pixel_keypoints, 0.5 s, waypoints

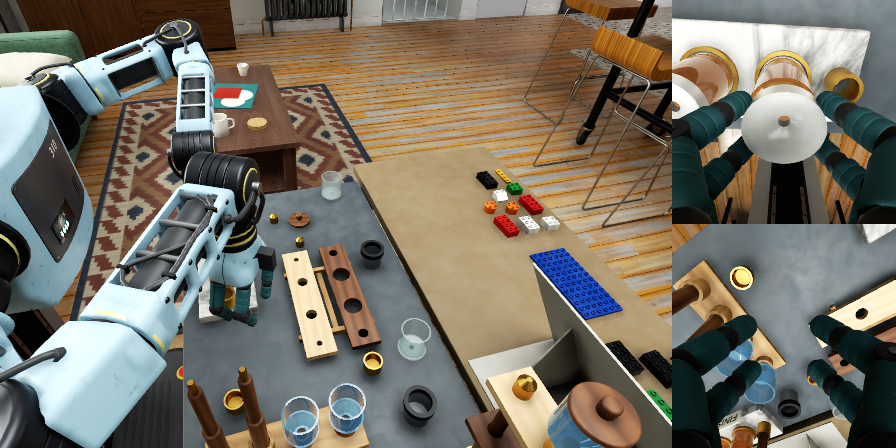R -134 118 617, -2 75 67, 27 -64 72, 35, tips 19 -26 131, 19 26 131, -19 26 131, -19 -25 131. L -246 40 844, -2 75 66, 30 64 -71, 42, tips 19 29 131, 19 -29 131, -19 -28 131, -19 28 131. Base. Camera 731, 2 -75 -67

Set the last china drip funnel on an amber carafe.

R400529501402637497418592503t500501499i500500500m500500500r500500500 L371467512382546518381523504t500493499i501511498m501509498r501490498 B501499500
